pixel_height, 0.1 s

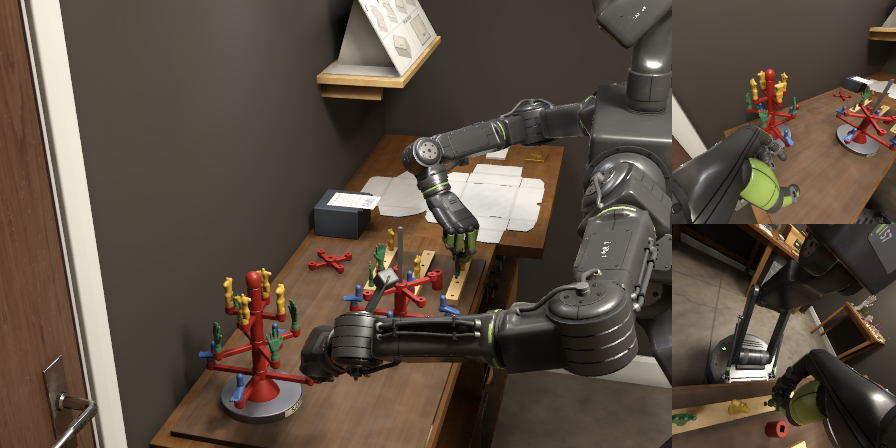R 233 840 1664, 0 100 0, 62 0 -79, 0, tips 15 38 124, 24 52 126, 6 54 125, -10 40 59, -21 40 53. L 1 761 1154, 35 79 50, 82 0 -57, 23, tips 15 -20 125, 15 -73 125, 7 -43 74, -10 -41 66, -22 -39 60. Base. Camera 926, -1 42 91, 100 3 0

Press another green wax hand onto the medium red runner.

R458239130500501500500t503520491i497489495m499491495r500501498l500501499 L350364165500500500501t500500500i501501500m500499500r500500500l501500499 B500500500
